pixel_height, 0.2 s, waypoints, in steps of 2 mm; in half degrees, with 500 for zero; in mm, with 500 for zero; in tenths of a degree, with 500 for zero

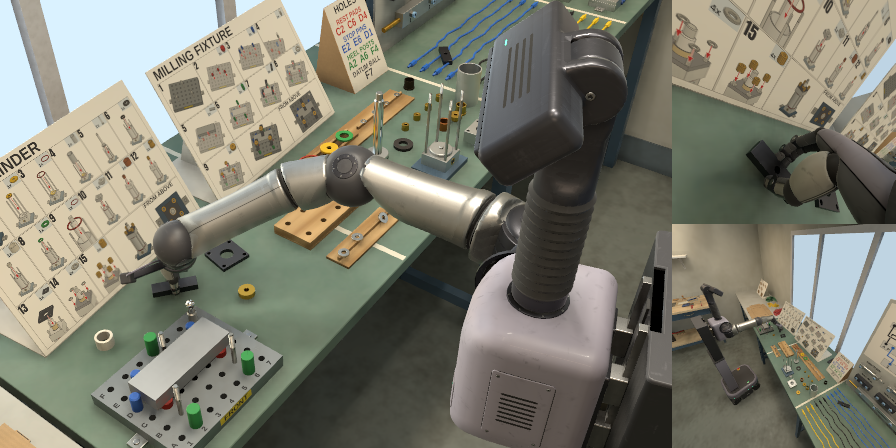R -292 965 975, 0 100 0, -30 0 95, 18, tips 13 25 104, 19 56 105, 6 56 105, -8 34 48. Base. Camera 1819, 0 65 76, 100 1 0

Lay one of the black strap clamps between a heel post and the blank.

R173282433500491500485t502527488i499486496m499486494r500500499 B500500500
